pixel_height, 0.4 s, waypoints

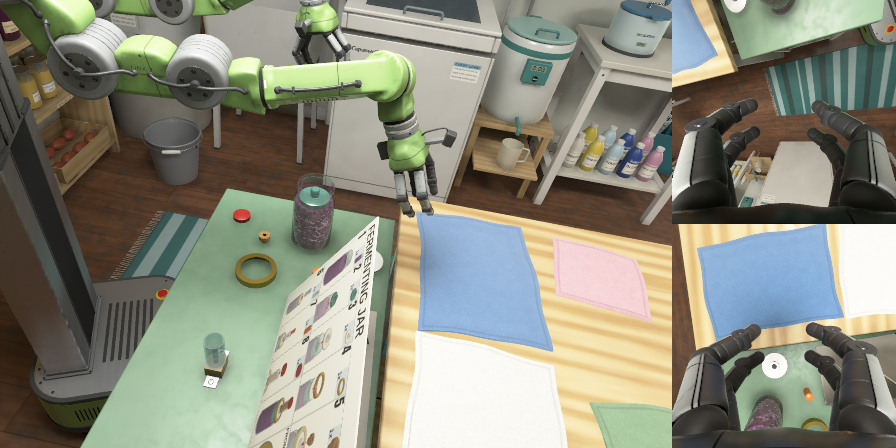R 230 557 717, 43 90 -12, -28 0 -96, 49, tips 18 -33 147, 18 33 147, -18 33 147, -18 -33 147. L 24 473 1072, 24 97 -6, -89 24 40, 60, tips 18 38 147, 18 -37 146, -18 -37 146, -18 37 146. Base. Camera 802, 7 66 74, 99 -11 0

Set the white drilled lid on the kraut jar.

R383230115501500503501t500500500i500501500m500500500r500500500 L323069329500500500501i500500500m500500500r500500500 B500500500
